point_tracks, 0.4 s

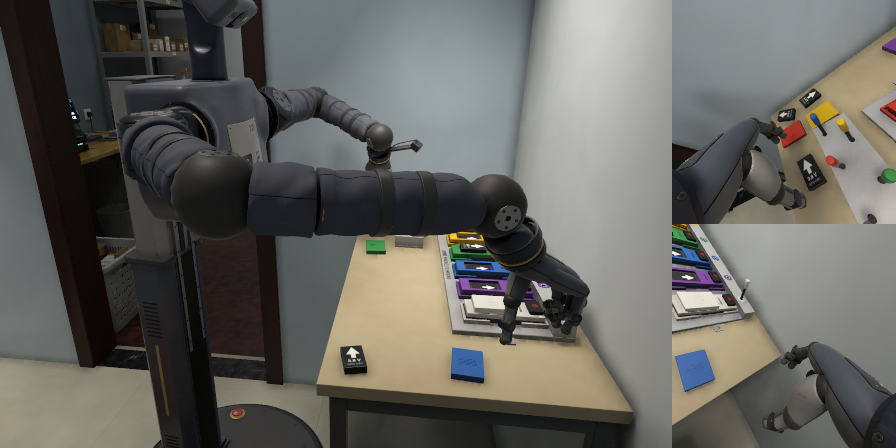R 277 145 654, 1 94 34, 94 -12 31, 79, tips 15 0 125, 24 93 126, 6 94 126, -10 40 66, -21 39 60. L 145 -85 1425, 2 94 34, -9 34 -94, 85, tips 15 4 125, 24 -97 125, 6 -97 126, -10 -41 66, -22 -39 60. Base. Camera 1346, -1 -94 -34
0: (546.4, 247.8, 0.614)
1: (504.5, 334.2, 0.639)
2: (562.5, 321.0, 0.670)
3: (0.015, 0.000, 0.125)
4: (0.024, 0.093, 0.126)
5: (0.006, 0.094, 0.126)
6: (-0.010, 0.040, 0.066)
7: (-0.021, 0.039, 0.060)
10: (383.4, 155.8, 1.384)
11: (382.8, 200.1, 1.376)
12: (382.6, 190.2, 1.474)
13: (0.015, 0.004, 0.125)
14: (0.024, -0.097, 0.125)
15: (0.006, -0.097, 0.126)
16: (-0.010, -0.041, 0.066)
17: (-0.022, -0.039, 0.060)
base: (0.000, 0.000, 0.000)

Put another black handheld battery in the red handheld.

0: (546.9, 248.1, 0.614)
1: (504.8, 334.6, 0.639)
2: (563.0, 321.2, 0.670)
10: (382.2, 175.6, 1.407)
11: (381.6, 219.3, 1.399)
12: (380.7, 208.2, 1.498)
16: (-0.010, -0.040, 0.065)
17: (-0.021, -0.039, 0.060)
